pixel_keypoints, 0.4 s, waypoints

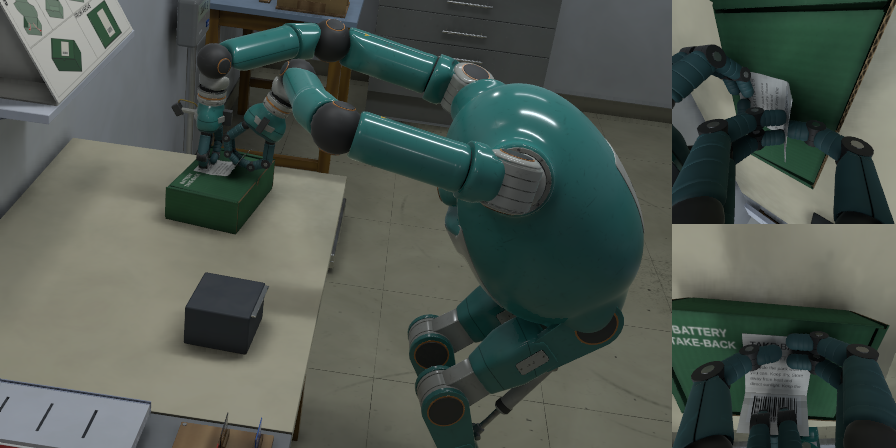R -278 -126 2114, -13 88 46, 13 -44 89, 3, tips 0 -11 129, 12 10 130, -12 10 130. L -211 -127 2087, -57 74 37, 80 59 6, 0, tips 0 9 129, 12 -5 130, -12 -5 130. Base. Camera 972, 11 -88 -46

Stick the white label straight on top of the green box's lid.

R374342503369422501372414504t500499503i500500503m500501503 L432340499413416499398403499t500515501i500485499m500485500 B500500500
